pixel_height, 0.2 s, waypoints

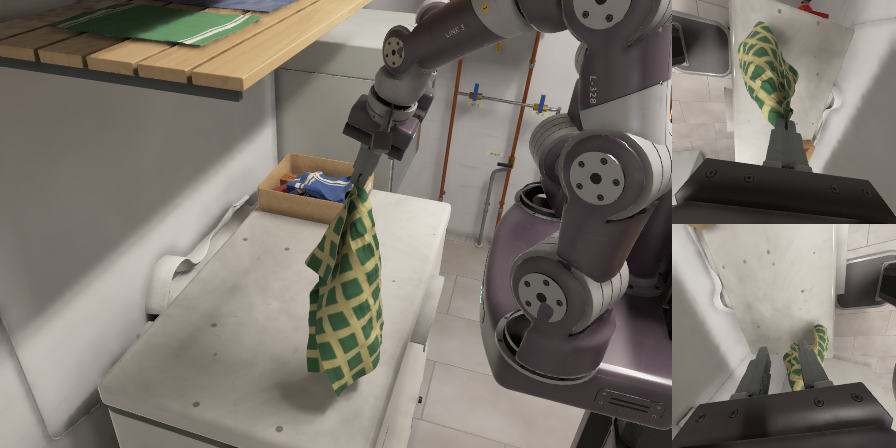R 89 413 893, -32 95 -2, 90 30 -31, 40. L 49 412 777, -25 94 21, -90 -31 31, 2. Base. Camera 812, 1 54 84, 100 -2 0

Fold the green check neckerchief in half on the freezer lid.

R380144400500500500500 L360175400500500500498 B500500500
